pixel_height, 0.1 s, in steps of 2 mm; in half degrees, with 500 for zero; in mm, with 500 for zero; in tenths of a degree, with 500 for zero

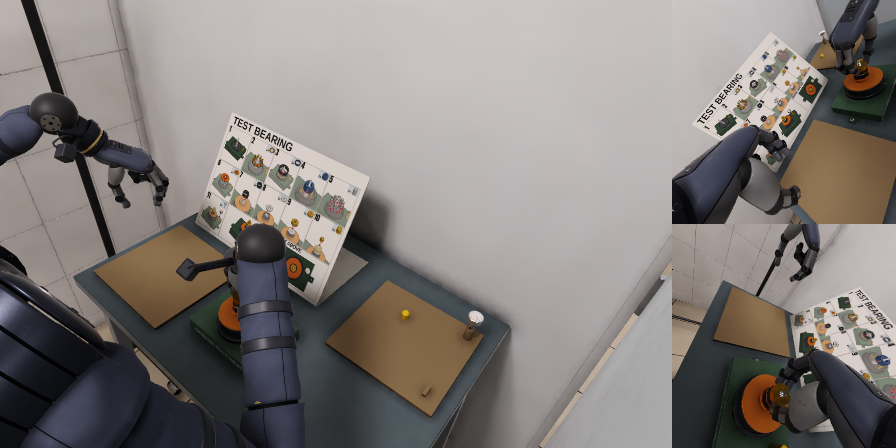R -137 622 571, 0 100 0, -40 0 92, 24, tips 15 27 124, 24 65 125, 6 66 125, -10 43 56, -22 42 51. L -370 556 760, 0 100 0, -94 0 -34, 43, tips 15 -18 124, 24 -76 125, 7 -75 125, -10 -40 66, -21 -39 59. Base. Camera 1568, 4 62 79, 100 -6 0

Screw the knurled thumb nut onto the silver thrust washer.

R239293473500533500485t502517496i498491497m500493497r500500500l500500500 L140199506500500500499t500500500i500501500m500500500r500500499l500500500 B500500500
